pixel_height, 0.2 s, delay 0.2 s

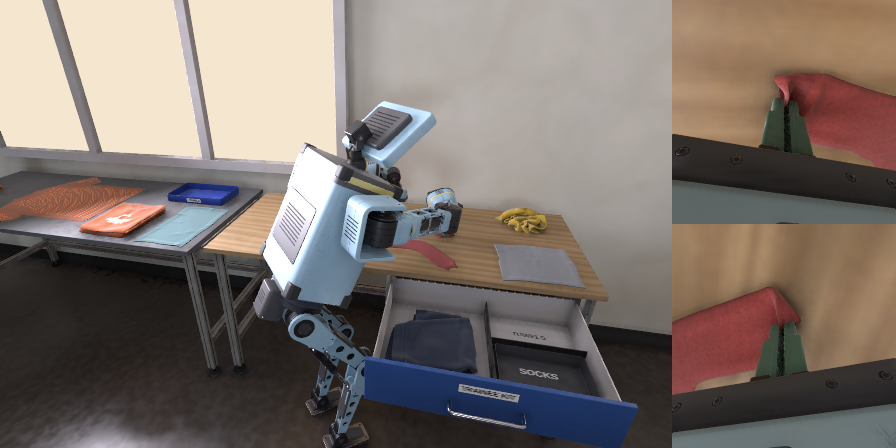R 480 833 1573, 30 94 16, 17 11 -98, 4. L 297 835 1828, 14 99 4, 89 -11 -44, 3. Base. Camera 1031, -1 44 90, 100 3 0

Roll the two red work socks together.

R444232203500499500503 L396211203500499500503 B500500500
